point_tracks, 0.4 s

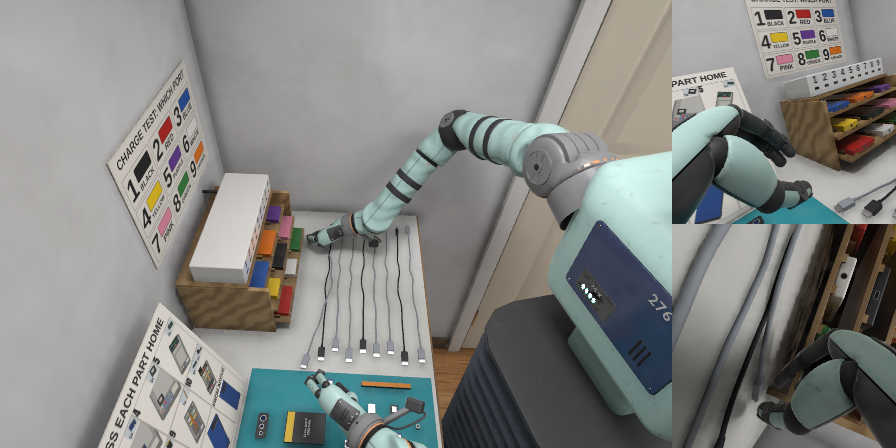R -59 32 1170, -51 -5 86, -78 44 -44, 11, tips 13 23 104, 13 56 106, 5 37 63. L -11 283 751, -17 -1 99, 84 52 15, 26, tips 13 -20 104, 18 -58 105, 4 -58 105. Base. Camera 875, 0 -70 -71
0: (335.8, 237.8, 1.067)
1: (318.2, 231.9, 1.177)
2: (309.4, 236.9, 1.164)
3: (0.013, 0.023, 0.104)
4: (0.013, 0.056, 0.106)
5: (0.005, 0.037, 0.063)
10: (341.0, 411.3, 0.633)
11: (339.6, 386.8, 0.755)
12: (318.1, 375.1, 0.748)
13: (0.013, -0.020, 0.104)
14: (0.018, -0.058, 0.105)
15: (0.004, -0.058, 0.105)
base: (0.000, 0.000, 0.000)

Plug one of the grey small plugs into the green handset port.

0: (334.8, 239.5, 1.072)
1: (317.4, 233.4, 1.182)
2: (308.5, 238.4, 1.169)
5: (0.005, 0.036, 0.063)
10: (341.2, 411.2, 0.633)
11: (339.8, 386.9, 0.755)
12: (318.1, 374.9, 0.748)
14: (0.018, -0.059, 0.105)
